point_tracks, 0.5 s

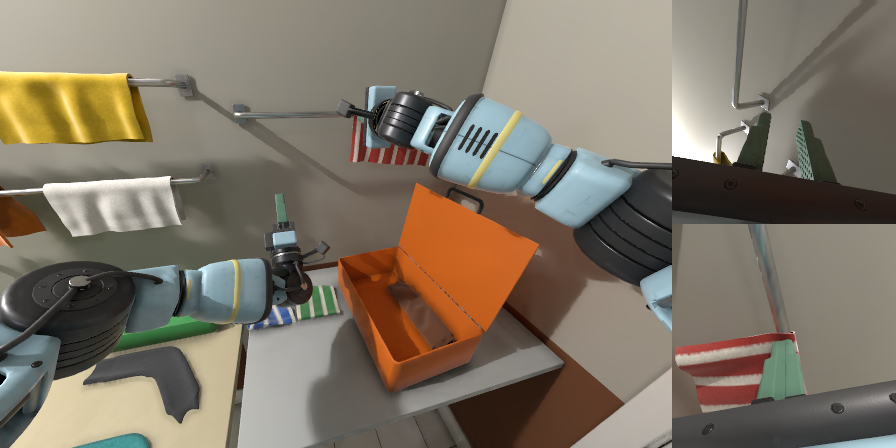R 65 -263 544, -23 -46 85, -1 -88 -48, 0. L -136 -52 547, -19 -93 30, -18 34 93, 28. Base. Head -5 29. Camera 1348, 0 -88 -48
0: (382.2, 118.1, 0.442)
1: (361.6, 119.5, 0.549)
2: (362.0, 110.3, 0.539)
10: (285.4, 249.2, 0.511)
11: (279.9, 205.5, 0.569)
12: (278.8, 197.2, 0.525)
base: (0.000, 0.000, 0.000)
head: (-0.079, 0.502)

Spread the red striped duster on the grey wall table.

0: (380.6, 118.3, 0.441)
1: (360.3, 119.6, 0.549)
2: (360.7, 110.5, 0.539)
10: (285.5, 249.1, 0.511)
11: (279.9, 205.6, 0.570)
12: (278.9, 197.2, 0.525)
